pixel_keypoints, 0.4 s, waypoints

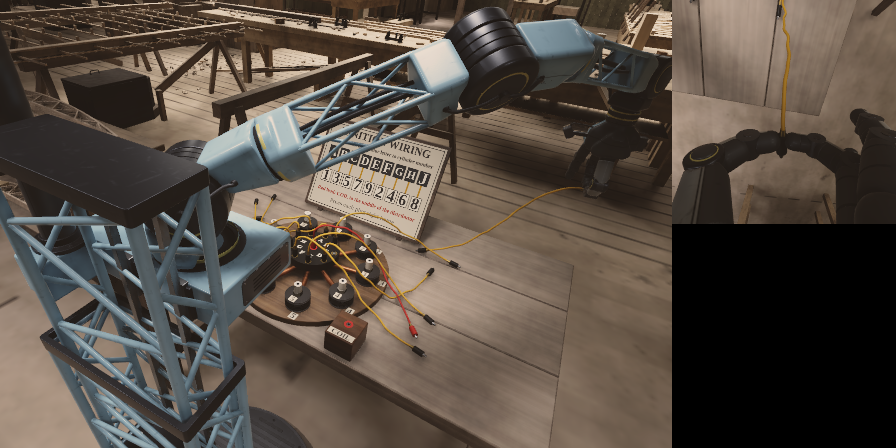R 616 -81 965, -4 82 57, 39 -51 76, 5, tips 0 -17 157, 30 95 176, 0 11 159, -30 98 175. Base. Camera 1621, 6 -82 -56

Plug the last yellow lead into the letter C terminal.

R780343463759419467758414462t500514491i500500500m500476484r500498501 B500500500
